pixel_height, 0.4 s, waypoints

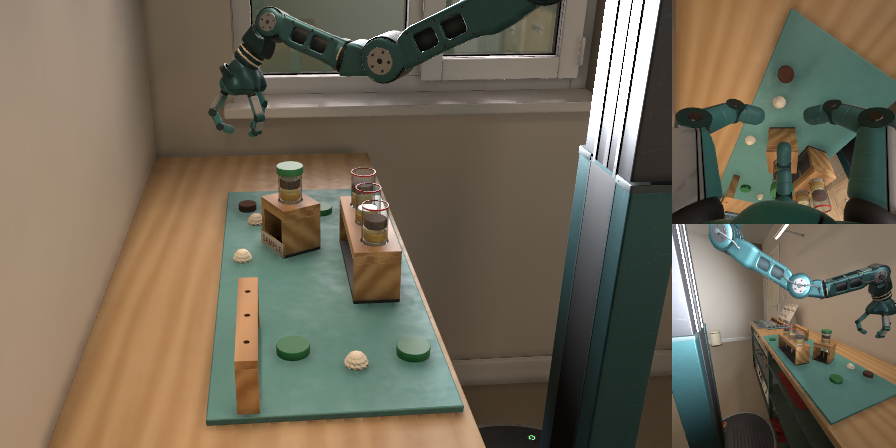R -195 502 1635, 1 100 -1, 100 -1 4, 49, tips 0 -33 137, 28 16 137, -28 16 137. Base. Camera 703, 0 40 92, 100 0 0

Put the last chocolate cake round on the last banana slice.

R243134191501502501501t500500500i500500500m500500500 B500500500
